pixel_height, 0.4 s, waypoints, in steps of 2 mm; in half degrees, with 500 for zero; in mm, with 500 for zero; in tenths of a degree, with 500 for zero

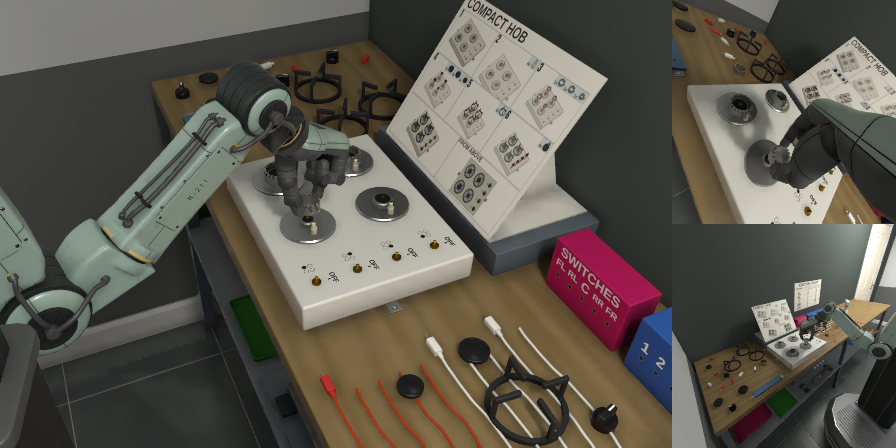R -37 633 819, 1 100 -1, 57 0 82, 17, tips 20 31 148, 21 79 150, 8 54 76, -13 52 67. Base. Camera 1559, 0 64 77, 100 -1 0

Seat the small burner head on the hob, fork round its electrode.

R306195463500499500484t501512497i502488497m500499500r500500500 B500500500
